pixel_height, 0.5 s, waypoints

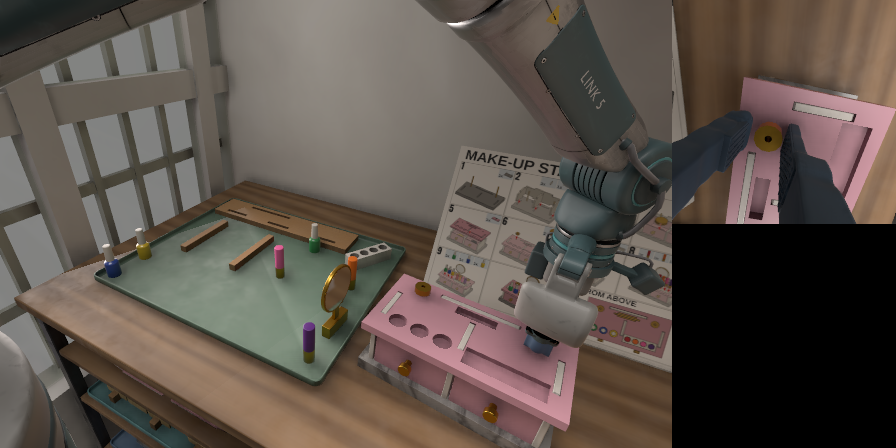R 291 374 361, 0 100 1, -63 1 -77, 32. Base. Camera 483, 2 49 87, 100 -4 0

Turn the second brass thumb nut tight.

R547341109500413500490
